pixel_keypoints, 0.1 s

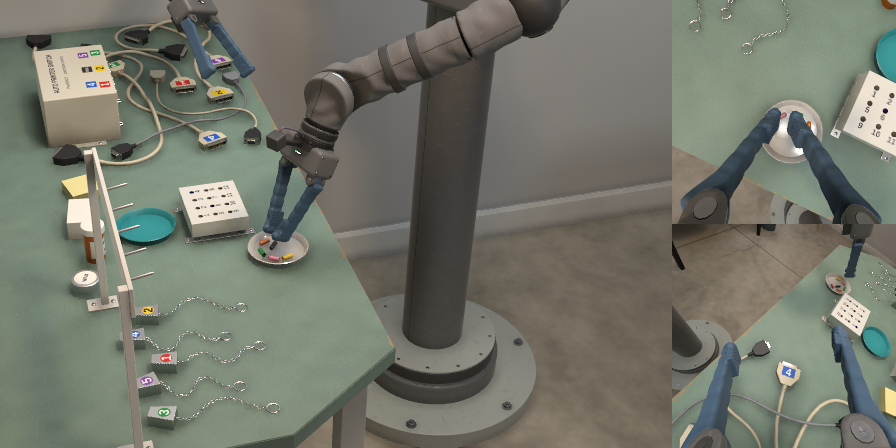R -208 -296 2152, 50 86 -12, -45 13 -88, 124. L -97 10 1866, -38 88 26, -57 -45 68, 11. Camera 1128, 3 -82 -57

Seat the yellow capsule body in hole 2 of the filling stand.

R362192500 L467432498441520505450534505
